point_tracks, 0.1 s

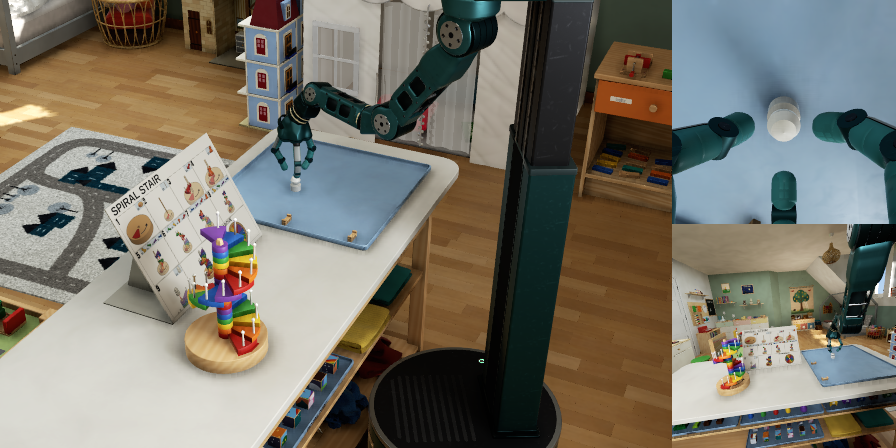R -113 -156 2656, -1 85 52, 93 19 -31, 46, tips 0 -31 152, 27 15 152, -27 16 153. Base. Camera 1327, 1 -85 -52
0: (293.6, 127.4, 2.593)
1: (283.5, 164.6, 2.666)
2: (305.3, 168.7, 2.646)
3: (0.000, -0.031, 0.152)
4: (0.027, 0.015, 0.152)
5: (-0.027, 0.016, 0.153)
base: (0.000, 0.000, 0.000)

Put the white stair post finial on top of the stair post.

0: (294.2, 134.1, 2.604)
1: (284.0, 170.9, 2.676)
2: (305.8, 175.2, 2.656)
4: (0.026, 0.015, 0.153)
5: (-0.026, 0.015, 0.153)
